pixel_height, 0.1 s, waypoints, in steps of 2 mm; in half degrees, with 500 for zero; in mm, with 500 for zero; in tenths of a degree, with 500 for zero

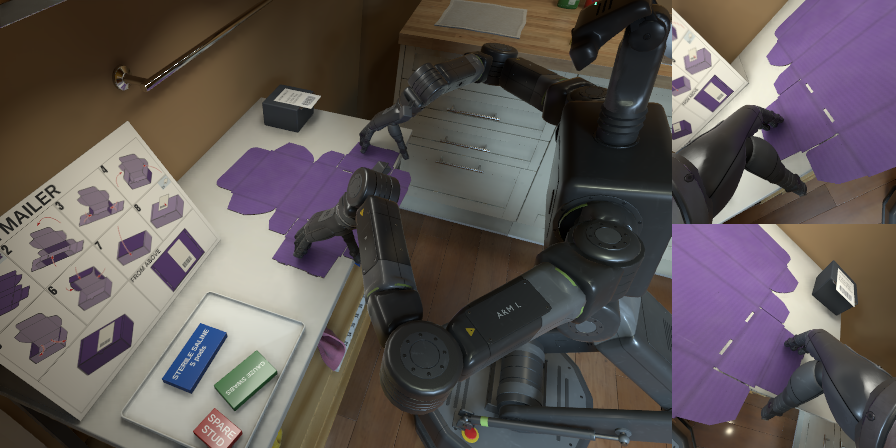R 141 694 975, 11 99 -5, -90 12 42, 96, tips 15 -12 123, 21 106 124, 5 107 125, -13 107 122, -28 104 102. L 3 694 618, 11 99 -5, 91 -12 -39, 96, tips 15 12 123, 21 -106 124, 4 -106 125, -13 -107 122, -28 -104 102. Base. Camera 1539, 1 70 71, 100 -2 0

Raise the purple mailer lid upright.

R390153421499501498500t500500500i500500500m500494501r500500500l500500500 L341255421499496498500t500500500m500504501 B500501500
